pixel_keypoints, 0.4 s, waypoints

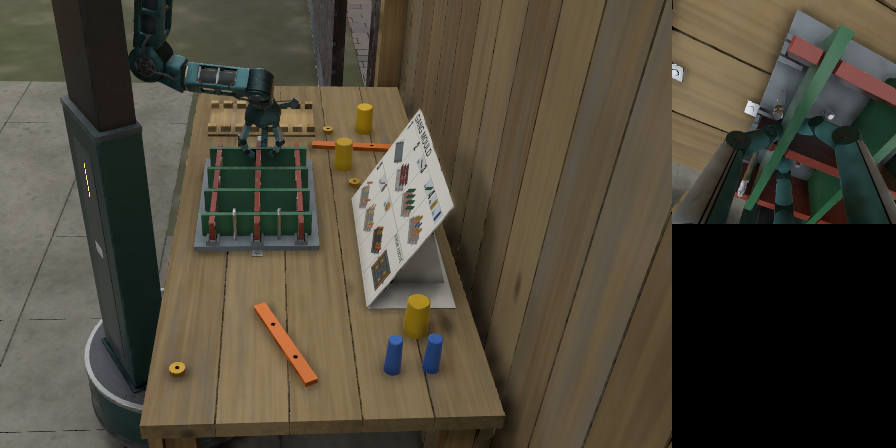R -193 -198 1967, -4 78 62, -3 62 -78, 28, tips 0 -9 154, 20 12 152, -29 17 152. Base. Camera 1054, 5 -81 -58

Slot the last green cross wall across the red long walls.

R426329501428378504426398496t500492499i507504500m490506500 B500500500
